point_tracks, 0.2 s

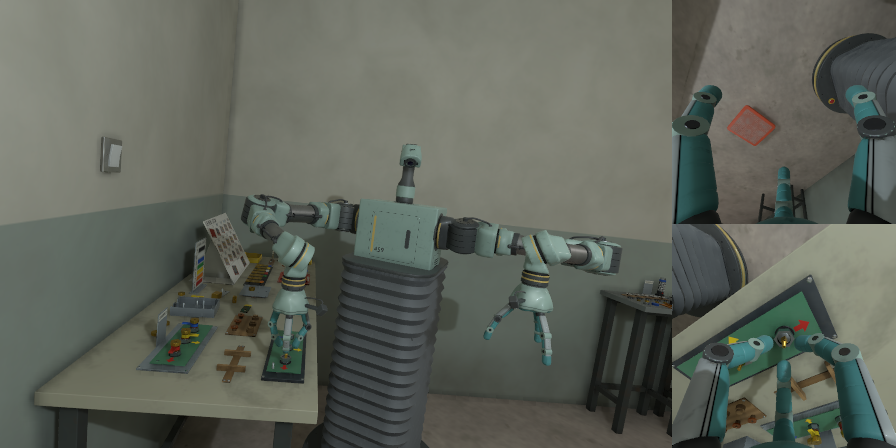R -126 309 959, -11 99 11, -84 -3 -55, 29, tips 0 -23 146, 20 11 146, -19 11 146. L 462 294 918, -12 99 11, -92 -15 36, 142, tips 0 82 147, 71 -41 147, -71 -41 147. Base. Camera 488, 11 -99 -11
0: (290.8, 298.1, 0.946)
1: (294.5, 341.8, 0.973)
2: (277.3, 344.4, 0.946)
3: (0.000, -0.023, 0.146)
4: (0.020, 0.011, 0.146)
5: (-0.019, 0.011, 0.146)
10: (530.7, 295.2, 0.905)
11: (487.2, 333.8, 0.947)
12: (559.7, 351.1, 0.889)
13: (0.000, 0.082, 0.147)
14: (0.071, -0.041, 0.147)
15: (-0.071, -0.041, 0.147)
base: (0.000, 0.000, 0.000)

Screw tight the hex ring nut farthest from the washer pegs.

0: (290.6, 300.9, 0.946)
1: (295.0, 344.2, 0.975)
2: (276.4, 347.4, 0.944)
3: (0.000, -0.025, 0.147)
4: (0.022, 0.012, 0.147)
5: (-0.021, 0.012, 0.146)
10: (530.7, 295.2, 0.905)
11: (487.1, 333.8, 0.947)
12: (559.6, 351.1, 0.889)
